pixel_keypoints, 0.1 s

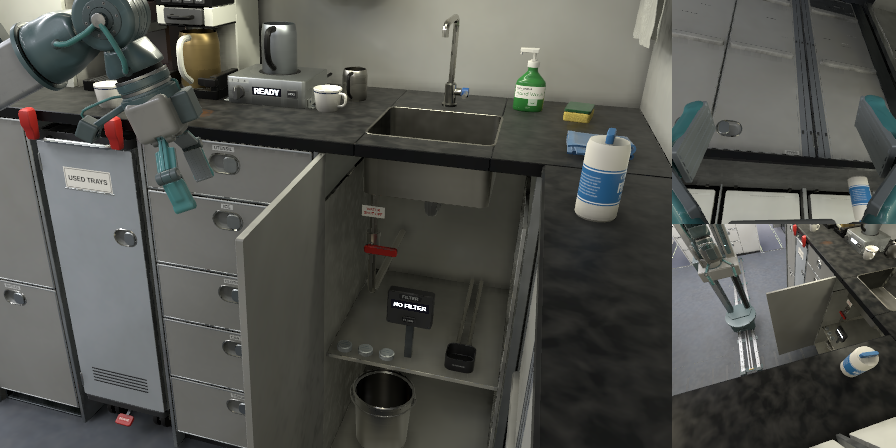R -176 -38 785, 33 86 39, 1 -42 91, 96. Base. Camera 1497, 1 -91 -41

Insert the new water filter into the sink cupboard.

R321322501352481501371430501 B541498518
